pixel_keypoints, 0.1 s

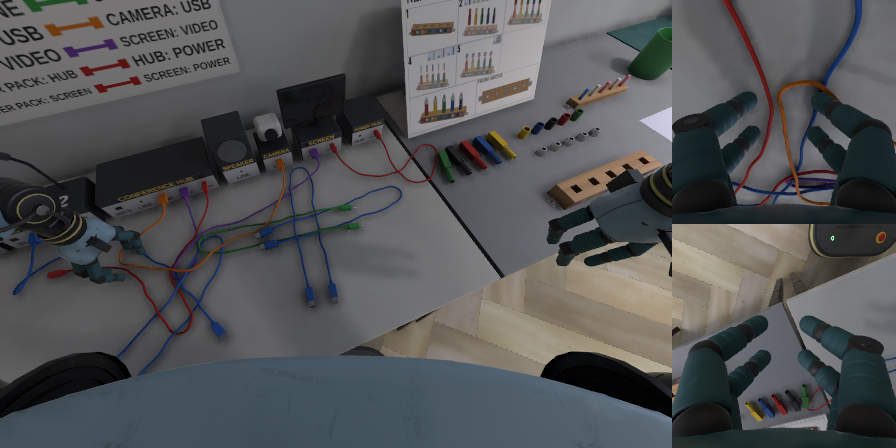R 370 38 413, 0 50 87, -100 0 0, 27, tips 19 -21 131, 19 21 131, -19 21 131, -19 -21 131. L -464 79 579, -1 50 87, 32 -82 47, 46, tips 18 31 131, 19 -31 131, -19 -32 131, -19 31 131. Base. Head 0 60. Camera 566, 0 -50 -87

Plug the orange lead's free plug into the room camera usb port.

R817471499753535500720535500t500500500i500501500m500500501r500500500 L239512464296533469276570473t500500500i500500500m500500500r500500500 B500500500 E500499
